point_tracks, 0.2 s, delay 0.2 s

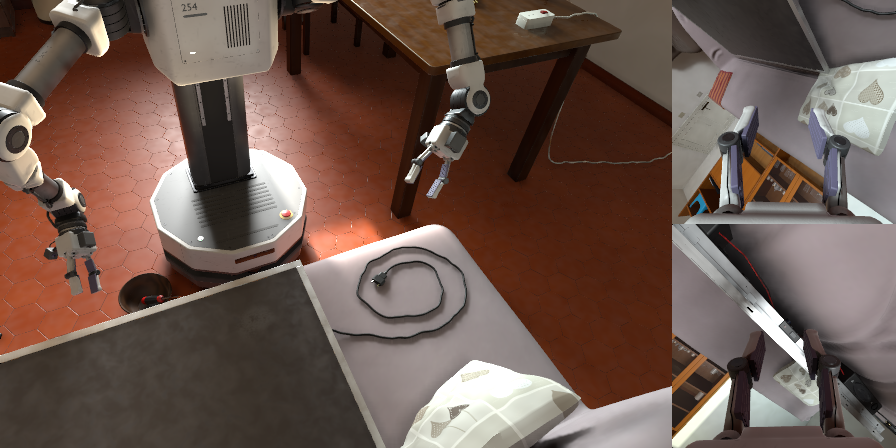R -602 153 1126, 32 93 -18, 36 6 93, 40. L 191 -86 1036, -50 87 -5, 81 48 34, 53. Camera 1465, 7 -68 -73
0: (74.3, 239.7, 1.148)
1: (74.1, 287.3, 1.098)
2: (95.5, 285.6, 1.154)
10: (447.8, 137.7, 1.042)
11: (433.5, 192.4, 1.048)
12: (409.2, 175.6, 1.023)

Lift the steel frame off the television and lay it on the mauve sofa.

0: (64.2, 262.8, 1.139)
1: (76.4, 300.4, 1.072)
2: (89.2, 306.2, 1.127)
10: (449.5, 109.7, 0.970)
11: (439.1, 169.0, 0.967)
12: (407.6, 153.3, 0.970)
